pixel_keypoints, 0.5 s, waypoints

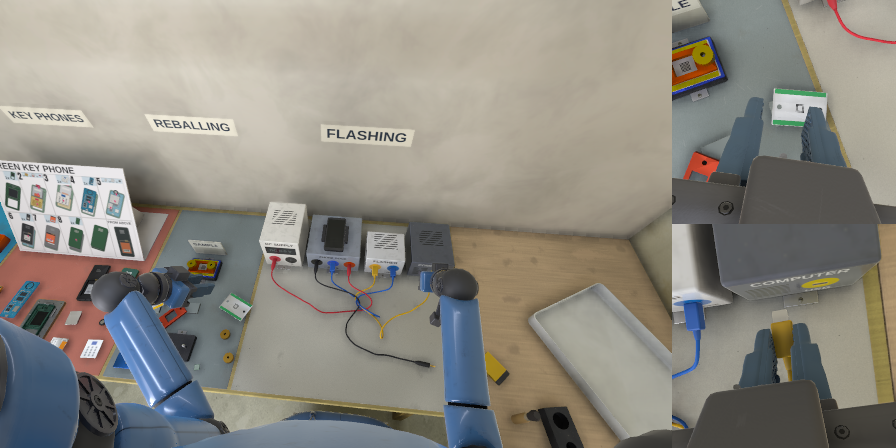R 259 154 881, 3 11 99, 100 5 -4, 16. L -336 152 801, 33 12 94, 82 47 -34, 33. Base. Camera 896, 0 -59 -81

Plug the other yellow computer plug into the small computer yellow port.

R605585515588580513596581513 L327594500
